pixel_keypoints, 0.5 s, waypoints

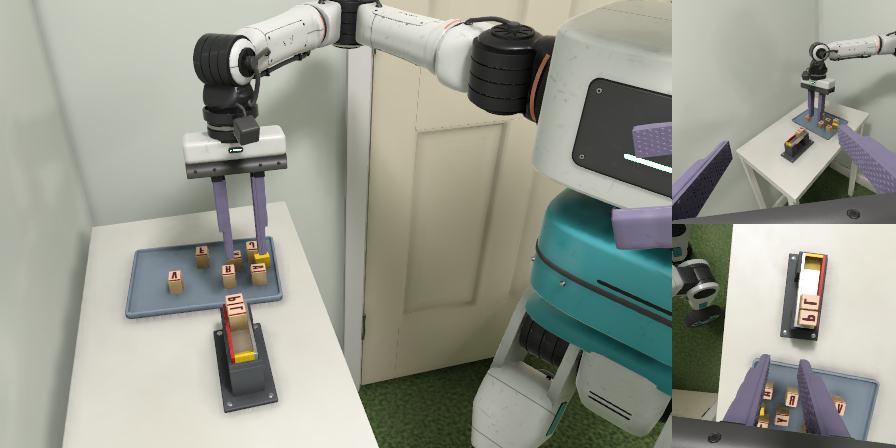R -128 31 828, 3 89 45, -97 12 -19, 34. L 214 -31 406, -82 6 56, 47 -49 74, 128. Base. Camera 614, 0 -83 -55

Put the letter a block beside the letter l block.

R416453587437536612403541615 L925399500 B500500500
